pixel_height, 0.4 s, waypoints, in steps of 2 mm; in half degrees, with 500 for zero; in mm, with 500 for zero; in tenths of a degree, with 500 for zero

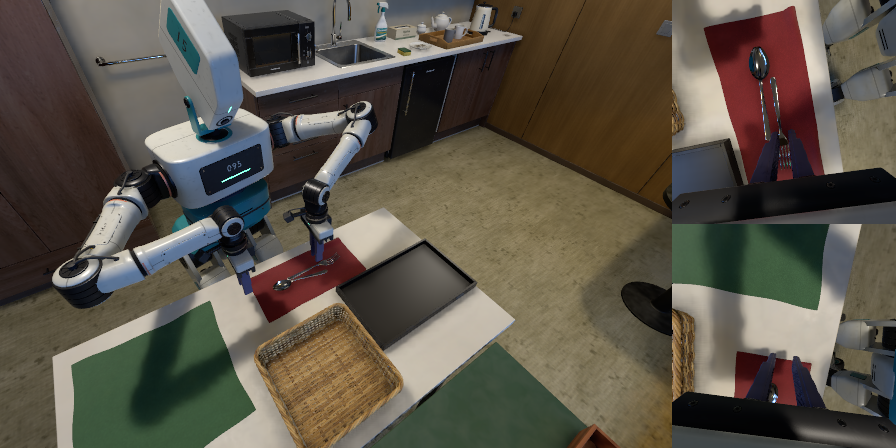R -243 799 571, 0 100 0, -56 0 83, 30. L -39 815 710, 0 100 -1, -51 0 86, 17. Base. Camera 1651, 2 69 73, 100 -3 0

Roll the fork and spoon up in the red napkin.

R249271421500500500501 L326237419501500500512 B500500500
